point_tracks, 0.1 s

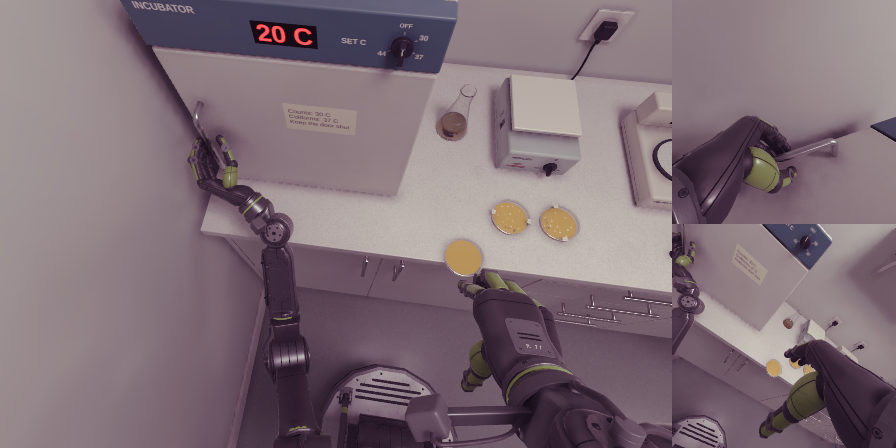R 165 134 437, 1 37 93, 14 -92 37, 96, tips 15 -12 123, 21 106 124, 4 106 125, -13 107 122, -28 104 102. L -253 -164 714, -12 -98 -15, 99 -12 3, 22, tips 15 -28 124, 21 -66 125, 4 -65 125, -12 -63 122, -28 -66 109. Camera 1716, -1 -37 -93
0: (512.0, 320.0, 0.326)
1: (468.0, 382.2, 0.416)
2: (468.2, 285.2, 0.459)
3: (0.015, -0.012, 0.123)
4: (0.021, 0.106, 0.124)
5: (0.004, 0.106, 0.125)
6: (-0.013, 0.107, 0.122)
7: (-0.028, 0.104, 0.102)
10: (219.6, 200.7, 0.732)
11: (220.2, 140.5, 0.715)
12: (199.4, 142.9, 0.713)
13: (0.015, -0.028, 0.124)
14: (0.021, -0.066, 0.125)
15: (0.004, -0.065, 0.125)
16: (-0.012, -0.063, 0.122)
17: (-0.028, -0.066, 0.109)

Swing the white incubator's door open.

0: (512.2, 320.3, 0.326)
1: (468.0, 382.4, 0.416)
2: (468.2, 285.3, 0.459)
10: (219.7, 200.4, 0.732)
11: (218.6, 140.4, 0.714)
12: (201.3, 142.4, 0.713)
13: (0.015, -0.032, 0.124)
14: (0.021, -0.062, 0.125)
15: (0.004, -0.061, 0.125)
16: (-0.012, -0.058, 0.122)
17: (-0.028, -0.061, 0.109)
